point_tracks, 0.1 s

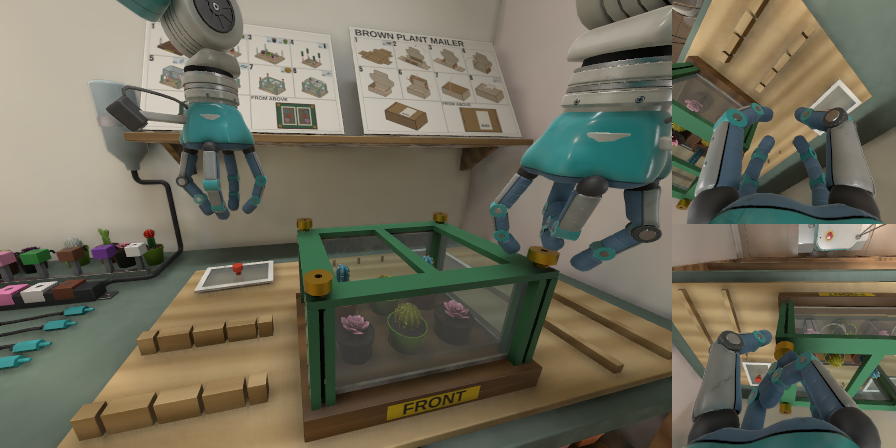R 212 26 227, 2 90 44, -83 -23 50, 39, tips 0 -27 123, -17 0 79, 0 26 123, 10 0 104. L -151 -25 315, 0 96 29, -98 5 -17, 36, tips 0 25 123, 25 0 123, 0 -25 123, -25 0 123. Base. Camera 1109, 0 -96 -29
0: (605.3, 118.1, 0.174)
1: (585.7, 258.0, 0.212)
2: (508.9, 241.1, 0.242)
3: (0.000, -0.027, 0.123)
4: (-0.017, 0.000, 0.079)
5: (0.000, 0.026, 0.123)
6: (0.010, 0.000, 0.104)
10: (214.0, 110.8, 0.280)
11: (205.6, 205.6, 0.310)
12: (248.2, 204.2, 0.319)
13: (0.000, 0.025, 0.123)
14: (0.025, 0.000, 0.123)
15: (0.000, -0.025, 0.123)
16: (-0.025, 0.000, 0.123)
base: (0.000, 0.000, 0.000)

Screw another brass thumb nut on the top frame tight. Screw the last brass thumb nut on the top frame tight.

0: (605.8, 118.0, 0.174)
1: (586.2, 258.0, 0.212)
2: (509.0, 241.0, 0.242)
4: (-0.018, 0.000, 0.079)
5: (0.000, 0.027, 0.123)
6: (0.012, 0.000, 0.102)
10: (261.1, 105.1, 0.284)
11: (248.6, 199.7, 0.312)
12: (289.1, 197.6, 0.327)
14: (0.024, 0.000, 0.123)
16: (-0.024, 0.000, 0.123)
